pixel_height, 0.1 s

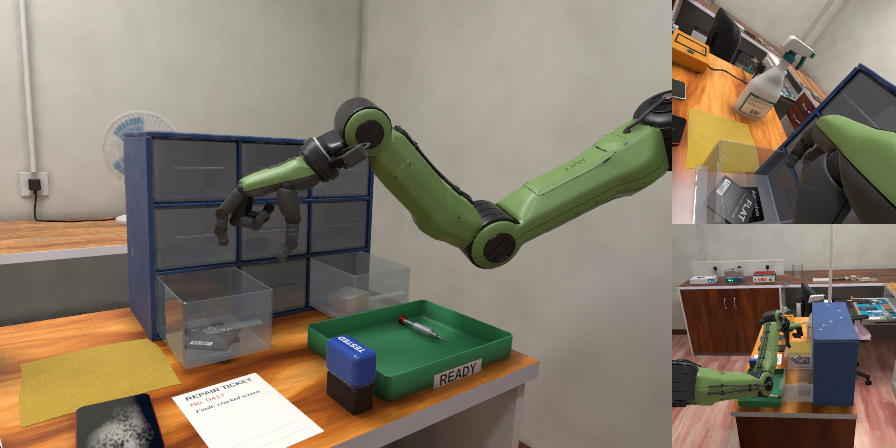R -110 132 614, -22 97 5, -98 -22 -1, 45, tips 15 6 121, 15 88 122, 6 44 74, -10 40 66. Camera 280, 1 16 99, 100 -4 0

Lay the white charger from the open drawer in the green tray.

R284243146514497502501t499500500i500500500m500500500r500500500
